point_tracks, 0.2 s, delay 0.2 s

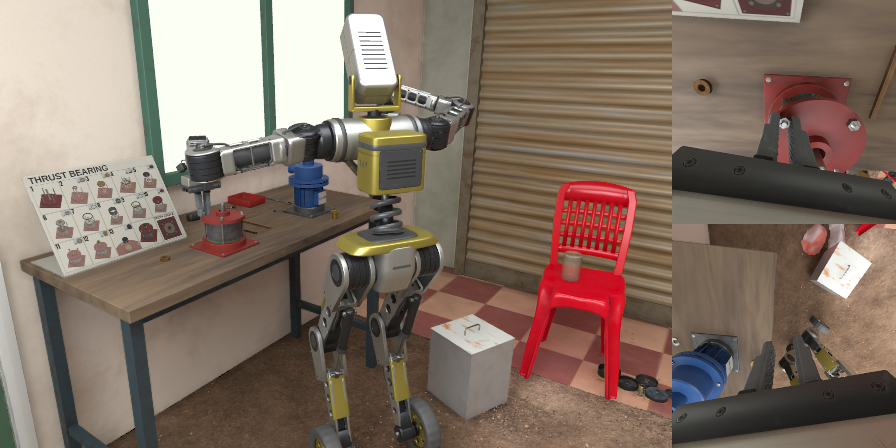R 186 -308 2036, 0 95 31, 95 9 -29, 24. L -417 -38 1669, 0 95 31, 73 -21 65, 12. Base. Camera 591, 0 -95 -31
0: (384.3, 111.3, 1.999)
1: (377.8, 142.7, 2.042)
2: (388.9, 143.3, 2.030)
10: (199.6, 173.6, 1.632)
11: (207.2, 209.9, 1.679)
12: (198.1, 211.9, 1.658)
base: (0.000, 0.000, 0.000)

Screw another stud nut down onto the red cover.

0: (384.3, 111.4, 2.000)
1: (377.8, 142.8, 2.043)
2: (388.9, 143.4, 2.030)
10: (199.3, 173.7, 1.633)
11: (206.5, 209.1, 1.690)
12: (197.9, 213.0, 1.648)
